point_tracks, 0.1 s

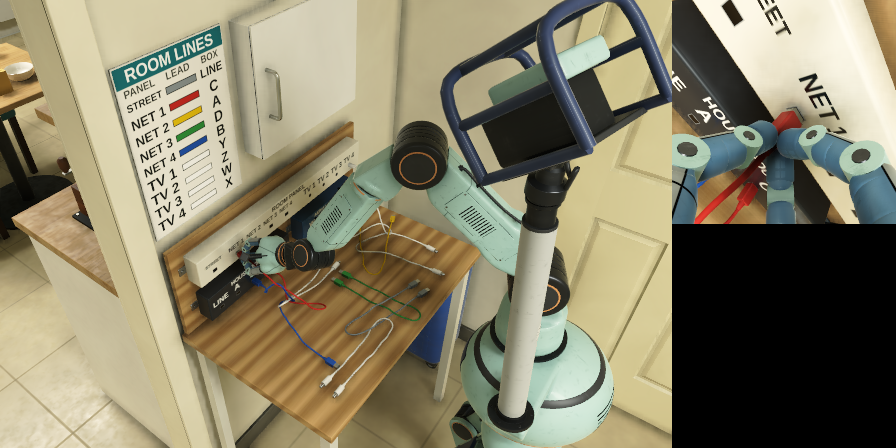R -224 80 1442, -69 5 72, 31 -88 36, 4, tips 0 -14 146, 4 2 144, -11 4 146. Base. Camera 1200, -1 -76 -64
0: (275.9, 253.7, 1.356)
1: (245.2, 258.6, 1.438)
2: (248.7, 250.2, 1.447)
3: (0.000, -0.014, 0.146)
4: (0.004, 0.002, 0.144)
5: (-0.011, 0.004, 0.146)
base: (0.000, 0.000, 0.000)

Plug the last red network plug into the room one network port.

0: (272.5, 252.0, 1.360)
1: (242.1, 256.0, 1.443)
2: (245.1, 249.0, 1.450)
3: (0.000, -0.008, 0.144)
4: (0.000, 0.001, 0.143)
5: (-0.003, 0.001, 0.142)
